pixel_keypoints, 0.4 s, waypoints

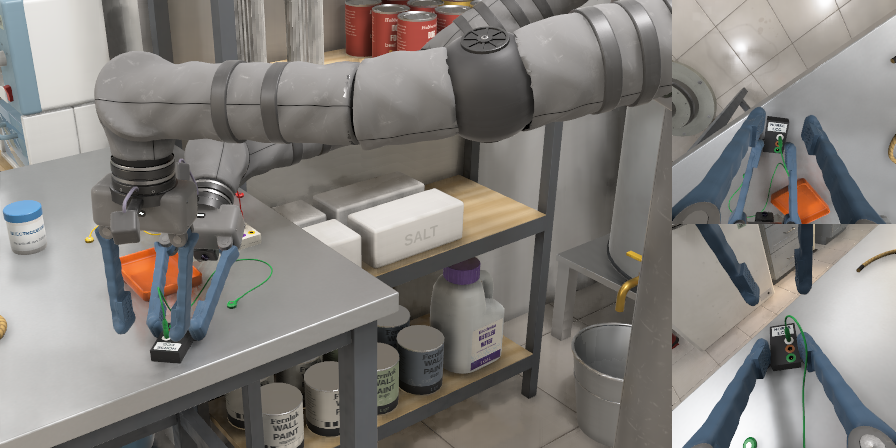R -188 118 1036, -13 82 -55, -99 -5 15, 33. L -202 105 956, -4 90 43, -99 -11 13, 46. Camera 576, -2 -90 -43

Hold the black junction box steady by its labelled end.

R365521500371649499314642502 L320514525
